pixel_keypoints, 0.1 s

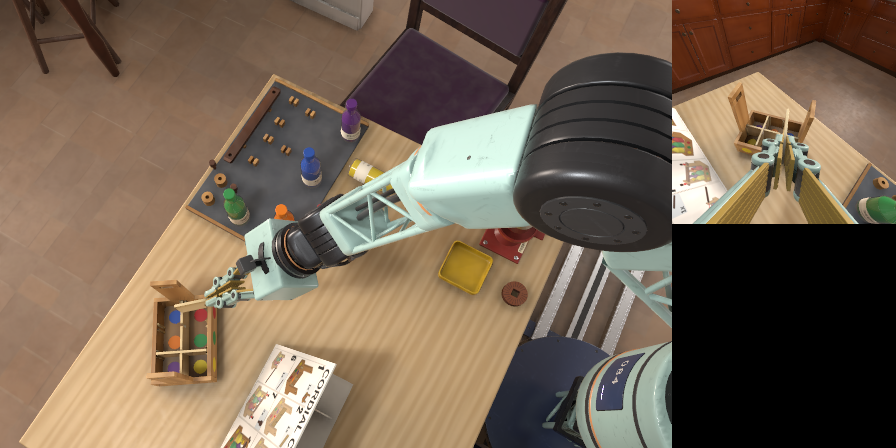R -225 138 1072, -66 38 65, -21 -92 33, 3. Base. Camera 1276, 0 -33 -94

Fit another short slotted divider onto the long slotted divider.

R402604521369634522368620520 B500500500
